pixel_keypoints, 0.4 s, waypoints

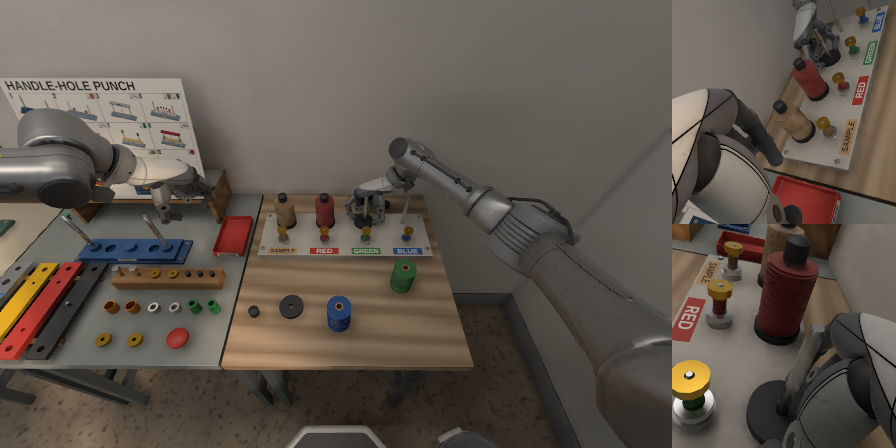R 82 -10 843, -12 87 48, -94 -26 23, 32, tips 14 17 125, 17 82 124, 7 48 67, -12 46 60. L -301 -24 592, 0 67 75, -71 52 -47, 24, tips 15 -23 122, 17 -79 124, 7 -47 80, -11 -43 71. Base. Head 0 48. Camera 648, 0 -67 -75

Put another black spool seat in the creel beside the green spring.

R533436497537496496517488499t500499501i500501501m500500500r500500500 L331411501346490498367473503t500501500i500500500m500500500r500500500 B500500500
